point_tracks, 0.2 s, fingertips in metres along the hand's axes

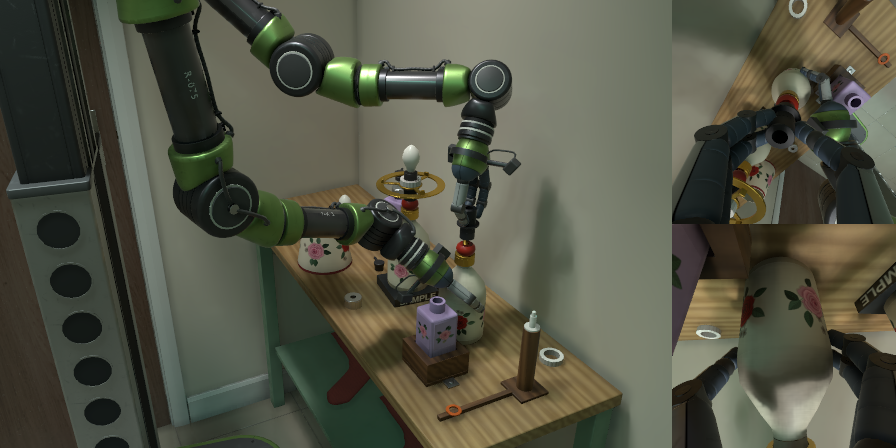R 246 139 1277, 61 50 62, -49 -37 79, 84, tips 0 -51 145, 12 50 146, -12 50 147. L 245 -19 1197, 7 84 54, -56 48 -68, 18, tips 0 18 144, 12 -17 145, -12 -17 145. Base. Camera 792, -3 -90 -44
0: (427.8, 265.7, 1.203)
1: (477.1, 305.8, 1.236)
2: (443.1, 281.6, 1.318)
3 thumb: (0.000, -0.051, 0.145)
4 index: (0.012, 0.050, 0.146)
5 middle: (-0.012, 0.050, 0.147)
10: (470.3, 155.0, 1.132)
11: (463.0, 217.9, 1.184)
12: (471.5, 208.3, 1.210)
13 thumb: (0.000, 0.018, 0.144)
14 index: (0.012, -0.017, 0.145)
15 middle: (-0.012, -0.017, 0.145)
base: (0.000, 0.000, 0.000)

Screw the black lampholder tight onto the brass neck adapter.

0: (427.6, 265.1, 1.203)
1: (474.5, 303.4, 1.242)
2: (445.3, 282.7, 1.312)
3 thumb: (0.000, -0.021, 0.141)
4 index: (0.012, 0.026, 0.144)
5 middle: (-0.012, 0.026, 0.145)
10: (469.3, 158.6, 1.135)
11: (463.7, 219.2, 1.193)
12: (468.8, 213.4, 1.208)
13 thumb: (0.000, 0.001, 0.138)
14 index: (0.012, -0.001, 0.138)
15 middle: (-0.012, -0.003, 0.140)
